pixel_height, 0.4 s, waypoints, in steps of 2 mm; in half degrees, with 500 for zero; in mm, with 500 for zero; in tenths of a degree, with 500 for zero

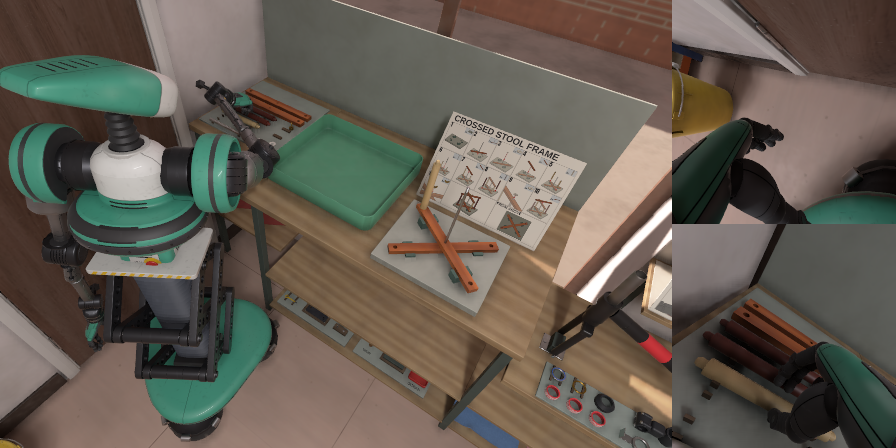R -327 942 1395, 1 98 20, 56 -17 81, 26, tips 15 26 124, 24 67 125, 6 67 125, -10 40 66, -22 39 59. L -787 1508 707, 47 88 4, 81 -45 38, 96, tips 15 12 123, 21 -106 124, 4 -106 125, -13 -107 122, -28 -104 102. Base. Camera 1829, 4 75 66, 100 -6 0

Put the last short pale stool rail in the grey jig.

R241116438500500500501t500500500i500500500m500500500r500500499l500500499 L111334161 B500500500
